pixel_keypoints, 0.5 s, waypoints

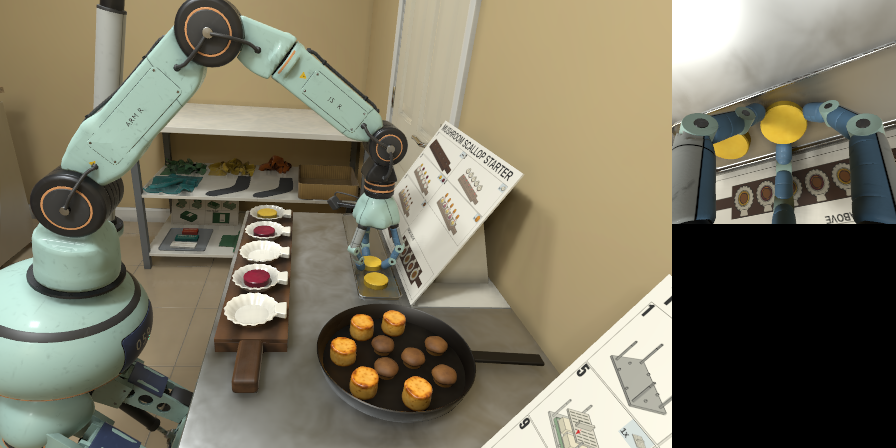R 74 76 918, -6 91 42, 72 -25 64, 43, tips 0 -29 146, 26 14 146, -25 15 146. Base. Camera 466, 7 -91 -42

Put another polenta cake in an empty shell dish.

R528440464514527471530517461t500504499i494497498m506497498 B499500500
